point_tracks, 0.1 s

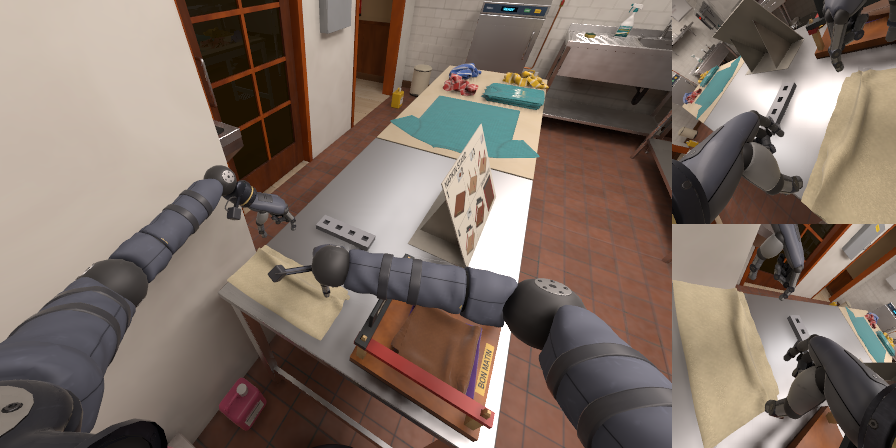R -29 135 685, 4 69 72, -14 -71 69, 47, tips 15 4 124, 15 89 126, 7 43 74, -10 40 66, -22 39 60. L -169 19 803, 3 70 71, -95 24 -20, 47, tips 15 -4 124, 15 -89 125, 6 -43 74, -10 -40 66, -22 -39 59. Base. Head 14 45. Camera 688, 0 -71 -71
0: (319.8, 246.6, 0.599)
1: (325.1, 288.2, 0.662)
2: (322.0, 265.6, 0.708)
3: (0.015, 0.004, 0.124)
4: (0.015, 0.089, 0.126)
5: (0.007, 0.043, 0.074)
6: (-0.010, 0.040, 0.066)
7: (-0.022, 0.039, 0.060)
10: (269.9, 198.0, 0.717)
11: (266.5, 232.1, 0.796)
12: (288.9, 226.6, 0.809)
13: (0.015, -0.004, 0.124)
14: (0.015, -0.089, 0.125)
15: (0.006, -0.043, 0.074)
16: (-0.010, -0.040, 0.066)
17: (-0.022, -0.039, 0.059)
base: (0.000, 0.000, 0.000)
head: (0.244, 0.784)

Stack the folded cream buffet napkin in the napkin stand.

0: (312.7, 247.1, 0.589)
1: (319.9, 288.3, 0.655)
2: (313.8, 266.1, 0.699)
3: (0.015, 0.005, 0.124)
5: (0.007, 0.044, 0.074)
7: (-0.021, 0.039, 0.060)
10: (273.9, 197.8, 0.708)
11: (270.4, 231.3, 0.789)
12: (293.3, 228.0, 0.795)
13: (0.015, -0.005, 0.124)
15: (0.006, -0.043, 0.075)
17: (-0.021, -0.039, 0.059)
